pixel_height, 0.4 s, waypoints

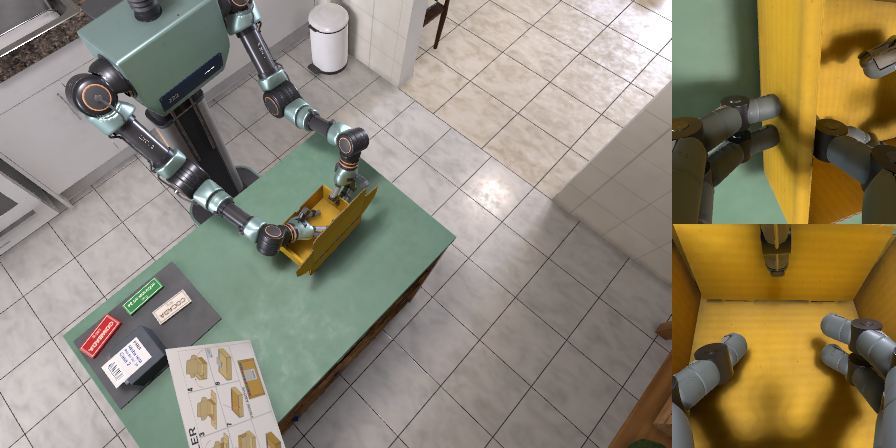R -53 1210 559, 63 56 54, 71 -15 -69, 50, tips 0 -34 146, 12 32 147, -12 33 147. L 0 1199 622, -16 92 -34, -65 -36 -67, 7, tips 0 15 142, 12 -9 142, -12 -9 142. Base. Camera 1251, -1 91 41, 100 1 0

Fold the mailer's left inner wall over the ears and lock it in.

R325216034505500494501t500500500i500499499m500500500 L338201046500499501493t500477488i500514494m500513495 B500500500
